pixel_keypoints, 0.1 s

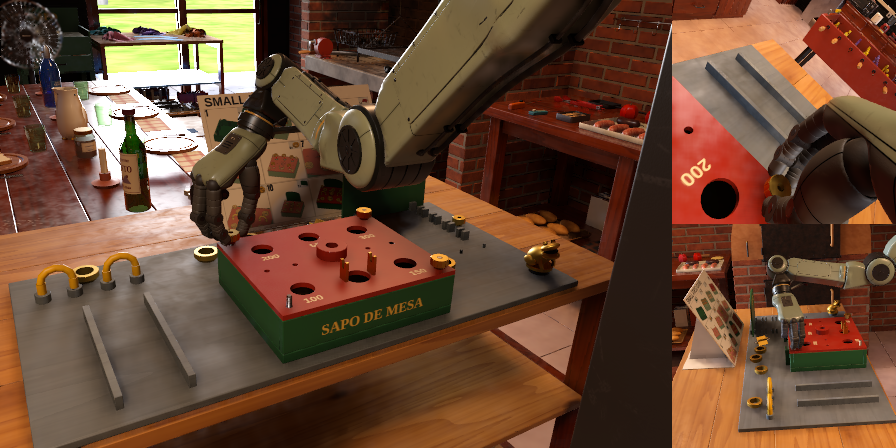R -175 10 992, -3 92 40, -74 25 -62, 19, tips 20 35 149, 31 73 150, 8 73 150, -13 52 68. Base. Camera 522, 3 -92 -39

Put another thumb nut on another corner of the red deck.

R391405501401506494387510507t502512497i498493498m500495498r500499500
